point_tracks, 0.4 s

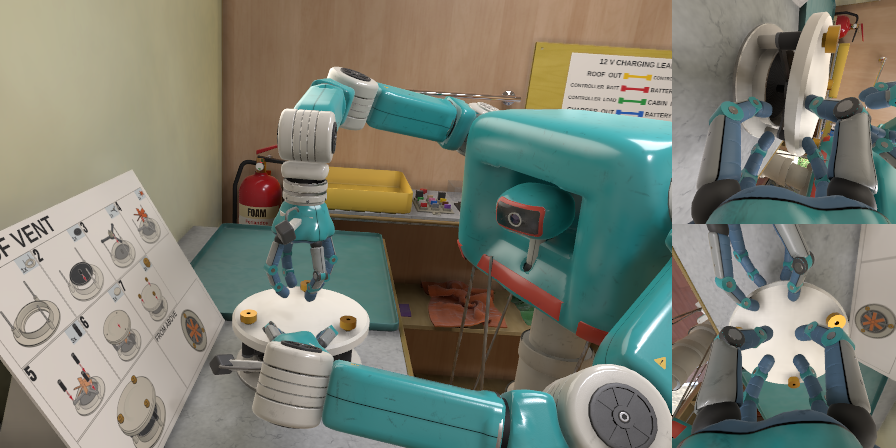R -50 89 739, -6 96 28, -55 -27 79, 36, tips 0 -25 123, 25 0 123, 0 25 123, -25 0 122. L -50 185 709, -4 15 99, -66 -75 8, 48, tips 0 36 123, 26 0 121, 0 -25 121, -40 0 123. Base. Camera 454, 6 -96 -29
0: (303.4, 203.9, 0.705)
1: (309.9, 292.6, 0.717)
2: (290.3, 278.2, 0.761)
3: (0.000, -0.025, 0.123)
4: (0.025, 0.000, 0.123)
5: (0.000, 0.025, 0.123)
6: (-0.025, 0.000, 0.122)
10: (295.5, 369.3, 0.590)
11: (282.0, 338.7, 0.712)
12: (314.6, 376.8, 0.706)
13: (0.000, 0.036, 0.123)
14: (0.026, 0.000, 0.121)
15: (0.000, -0.025, 0.121)
16: (-0.040, 0.000, 0.123)
base: (0.000, 0.000, 0.000)

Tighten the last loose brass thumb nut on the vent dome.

0: (318.9, 206.3, 0.704)
1: (333.5, 290.0, 0.734)
2: (294.7, 285.2, 0.741)
10: (295.7, 374.5, 0.593)
11: (286.0, 349.0, 0.714)
12: (311.7, 378.7, 0.709)
13: (0.000, 0.030, 0.122)
14: (0.025, 0.000, 0.121)
16: (-0.029, -0.001, 0.121)
